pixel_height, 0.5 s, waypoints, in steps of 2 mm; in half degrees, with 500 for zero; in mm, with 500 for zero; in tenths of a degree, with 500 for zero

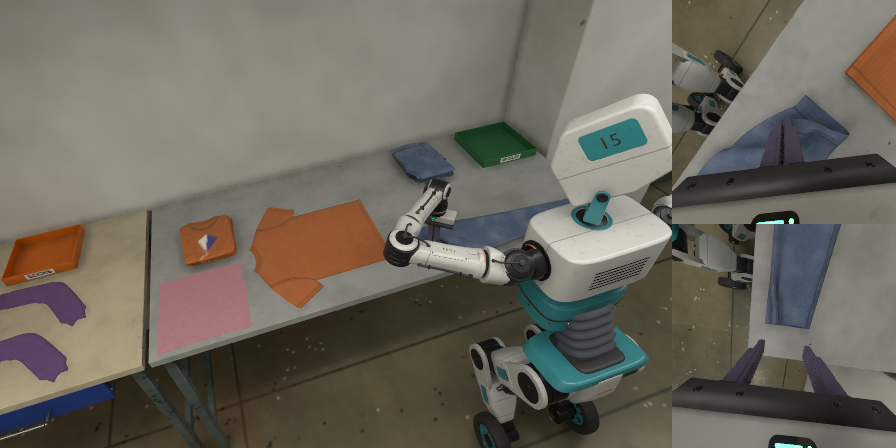R 911 1013 1269, 0 100 0, -30 0 95, 71. L 267 1102 1069, 0 100 0, -91 0 42, 3. Base. Camera 1936, -5 67 74, 100 8 0

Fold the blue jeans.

R597181461500500500500 L428242427499527500499 B500500500
